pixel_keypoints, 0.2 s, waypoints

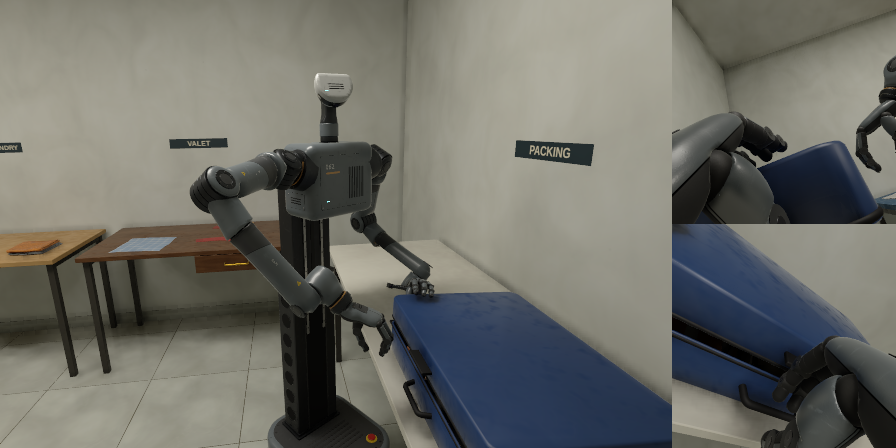R 99 318 999, 18 96 21, 96 -13 -23, 28, tips 17 25 124, 26 69 125, 6 69 125, -15 69 121. L 256 259 1240, -19 59 -79, -16 77 62, 96, tips 17 11 121, 29 -104 124, 6 -107 125, -18 -107 121. Base. Camera 723, -2 -97 -25

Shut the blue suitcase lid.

R529617500t500500500i500500500m500500500r500500500 L578578502572633502583600502t500497501i500498499m500500500r500500500 B500500500
